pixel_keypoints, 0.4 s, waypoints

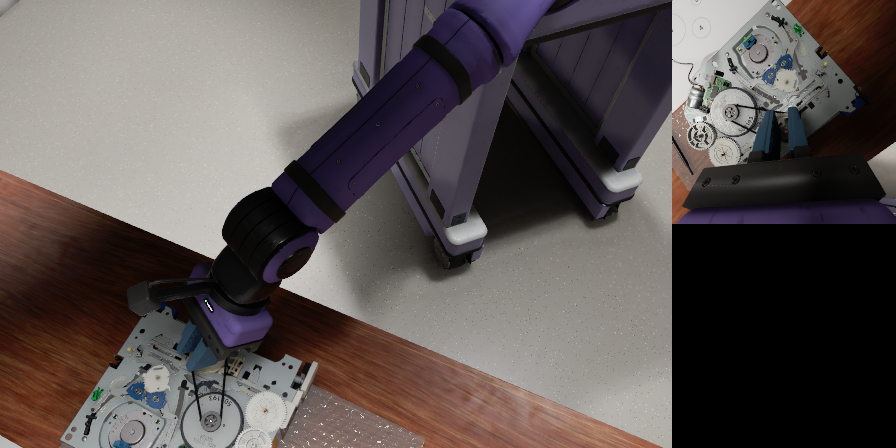R -157 146 717, -49 71 50, -56 -70 45, 13. Camera 780, 0 -55 -84

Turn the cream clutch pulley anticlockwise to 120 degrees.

R395564514374698505356676497
